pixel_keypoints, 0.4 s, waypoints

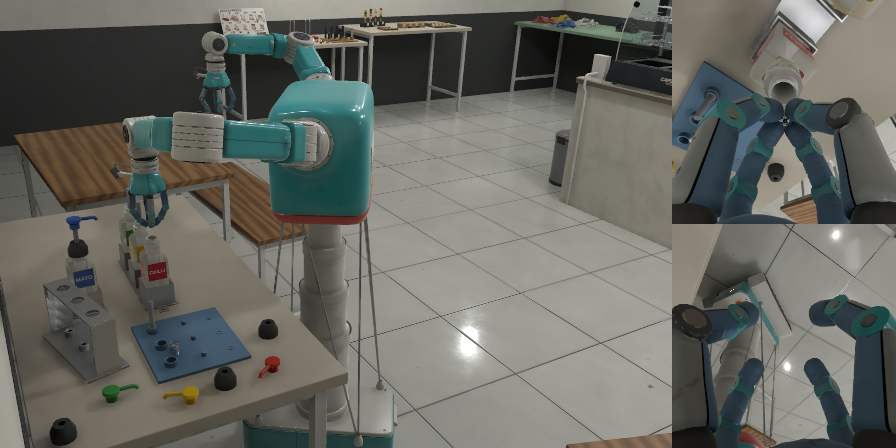R -390 -380 2220, -2 92 39, 96 -10 27, 49, tips 0 -31 123, 31 0 123, 0 31 123, -31 0 123. L -433 -6 1562, -2 92 39, -37 -37 85, 7, tips 0 11 123, 10 0 122, 0 -9 123, -10 0 122. Base. Camera 825, 2 -92 -39

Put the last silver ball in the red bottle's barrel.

R380274500374329501392327499t500500500i500500500m500499500r501500500 L310427501315497499316502503t500491494i487501493m500513493r513501493 B500500500
